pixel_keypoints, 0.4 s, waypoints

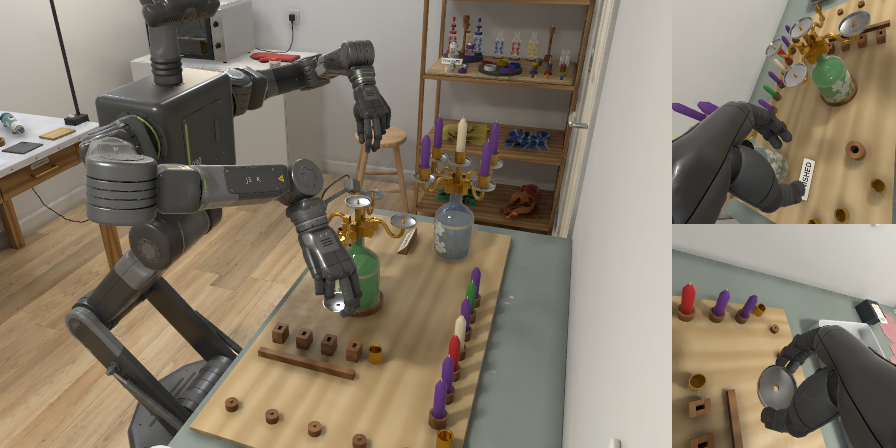R 6 136 1037, 4 87 50, 51 41 -76, 48, tips 16 13 125, 23 76 126, 6 76 125, -10 42 56, -22 42 51. L 76 -203 1448, 2 88 48, -33 -45 83, 47, tips 14 -16 124, 24 -78 125, 6 -77 125, -10 -40 66, -21 -39 60. Base. Camera 1571, -2 -88 -48

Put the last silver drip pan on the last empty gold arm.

R491427560487502552500521565t500512499i500493499m500494499r500500501l500500500 L530308500524372498533384502t500500500i500500500m500500500r500499499l500500500 B500500500
